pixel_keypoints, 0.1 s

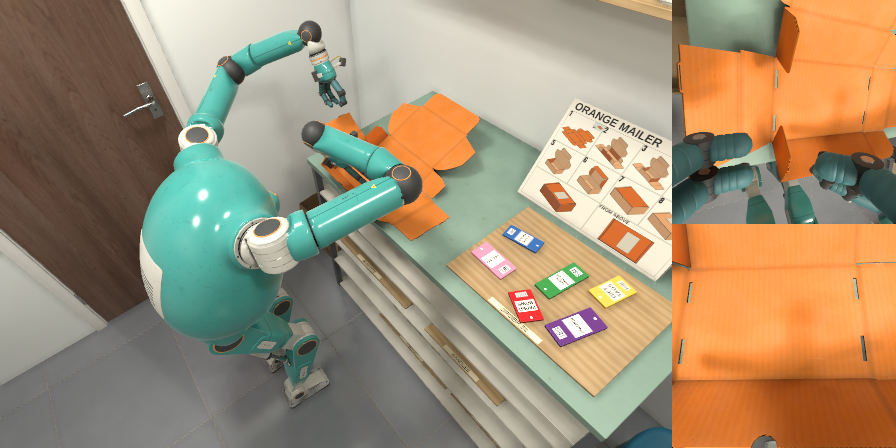R 64 -168 1308, 52 31 80, 55 59 -59, 126, tips 0 -102 126, 12 103 128, -12 101 129. L 7 -387 1371, 37 80 48, 44 30 -84, 40, tips 0 29 130, 12 -28 131, -12 -28 131. Base. Camera 979, -12 -65 -75

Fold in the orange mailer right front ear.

R500394500t500501500i500499500m500501499 L487270500506324497496322503t500503502i500497502m500496502 B500500500
